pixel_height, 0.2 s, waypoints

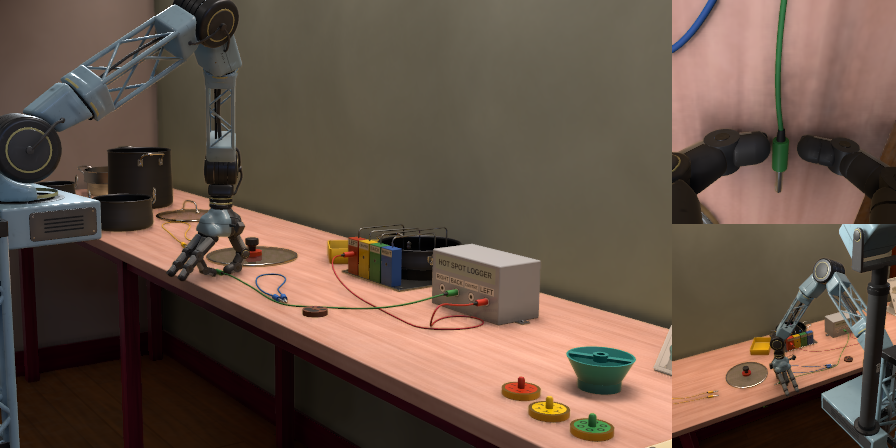R -302 555 2457, -3 100 -2, -81 -3 -59, 21, tips 0 -23 158, 30 124 157, 0 21 160, -30 125 157. Camera 559, 0 17 99, 100 0 0

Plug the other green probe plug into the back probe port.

R219274001500500500501t500500500i500500500m500500500r500499501
